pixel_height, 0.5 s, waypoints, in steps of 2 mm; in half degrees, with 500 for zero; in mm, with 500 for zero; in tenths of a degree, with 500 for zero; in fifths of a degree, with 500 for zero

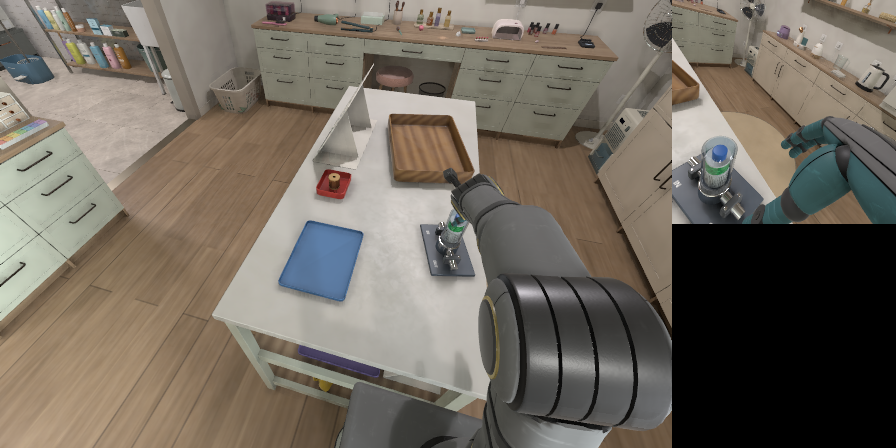R 315 492 457, -7 92 39, 98 -1 20, 75, tips 13 -5 105, 18 83 106, 3 83 106. Base. Head 16 48. Camera 1554, 0 74 67, 100 0 0

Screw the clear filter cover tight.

R474222532502500501500t500500500i500500500m500500500 B500500500
